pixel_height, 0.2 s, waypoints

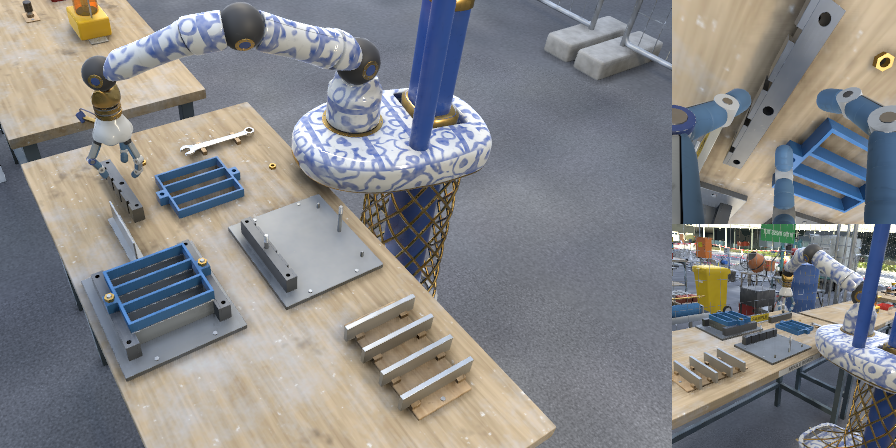R -467 957 1206, 1 100 -1, 82 0 57, 63, tips 0 -40 147, 34 20 147, -34 20 146. Base. Camera 1031, 4 68 73, 100 -5 0

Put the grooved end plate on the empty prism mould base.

R122171069500499499500t500500500i500500500m500500500 B500500500
